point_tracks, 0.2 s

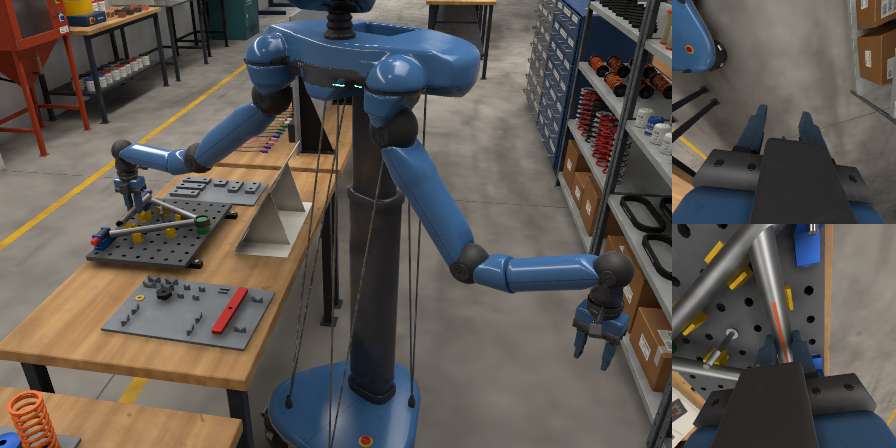R -720 -54 2041, 1 88 48, -98 -7 16, 25. L 556 288 1235, 3 88 47, 73 31 -62, 47. Base. Camera 1028, -2 -88 -48
0: (127.8, 177.4, 1.983)
1: (139.9, 208.4, 2.037)
2: (128.4, 207.6, 2.045)
10: (602.1, 311.3, 1.179)
11: (607.2, 363.0, 1.215)
12: (576.1, 349.0, 1.256)
base: (0.000, 0.000, 0.000)

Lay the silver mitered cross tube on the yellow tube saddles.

0: (128.7, 178.3, 1.986)
1: (139.4, 209.2, 2.041)
2: (130.5, 208.5, 2.047)
10: (602.3, 311.5, 1.179)
11: (607.3, 363.2, 1.215)
12: (576.2, 349.1, 1.256)
